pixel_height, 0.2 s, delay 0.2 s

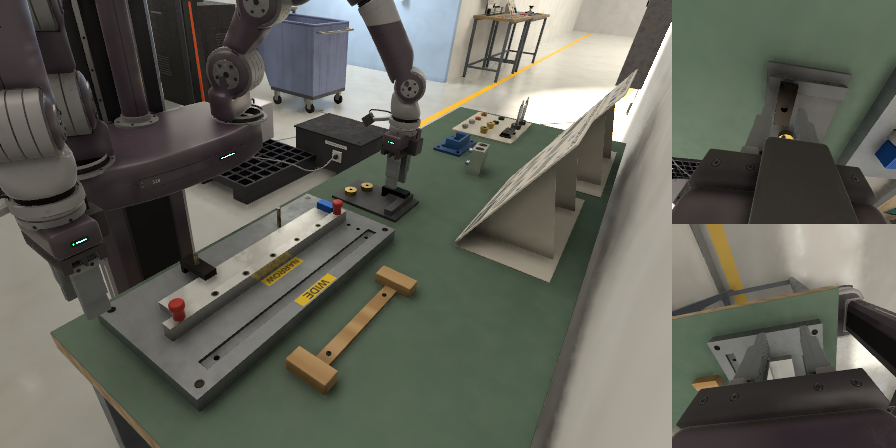R -300 366 378, 0 100 0, -81 0 59, 42. L 166 422 874, -1 100 0, -62 0 -78, 33. Base. Camera 453, 3 54 84, 100 -5 0

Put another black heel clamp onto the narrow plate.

R085296088 L394188007500500500500 B500500500
